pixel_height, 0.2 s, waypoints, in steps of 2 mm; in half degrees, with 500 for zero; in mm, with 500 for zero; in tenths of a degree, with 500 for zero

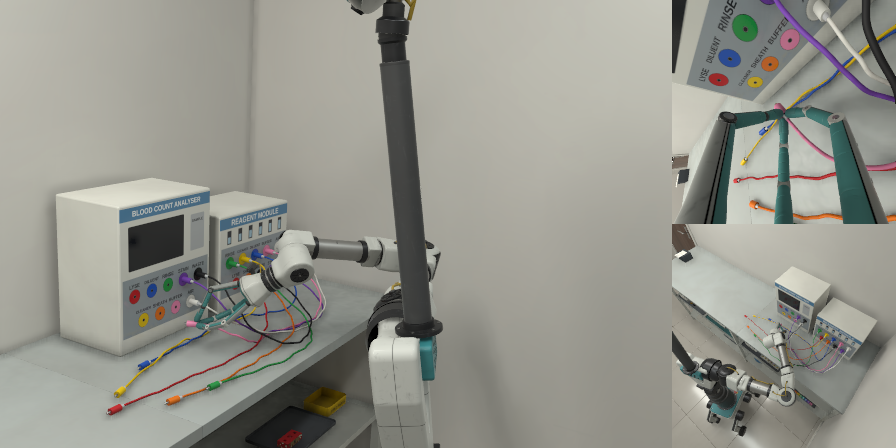R -304 679 1715, -81 58 6, 58 82 -4, 5, tips 0 -8 198, 8 4 199, -8 4 199. Base. Camera 1660, 1 23 97, 100 -6 0

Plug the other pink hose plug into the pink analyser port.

R202313493499542502495t500507497i488493495m514493494 B500500500
